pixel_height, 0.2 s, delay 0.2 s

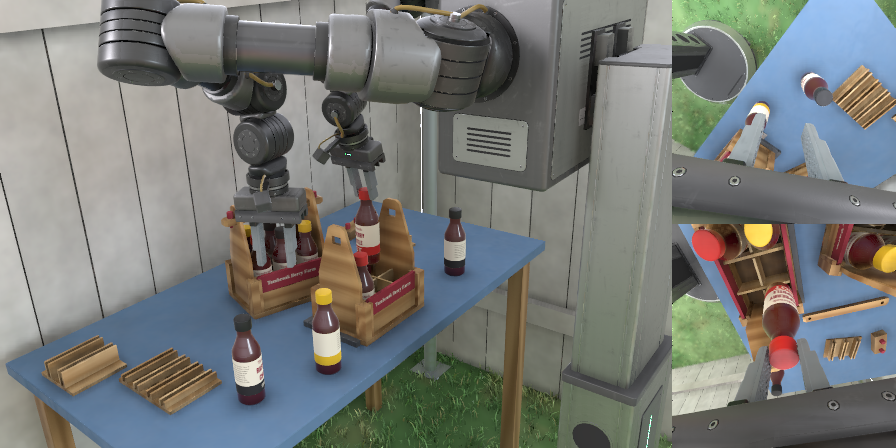R 39 465 1342, 18 96 20, -75 0 66, 30. L -126 460 1008, 1 100 0, -97 1 24, 42. Base. Camera 741, -2 37 93, 100 5 0

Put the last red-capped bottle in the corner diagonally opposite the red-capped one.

R371190271500500500470 L276257281 B500500500
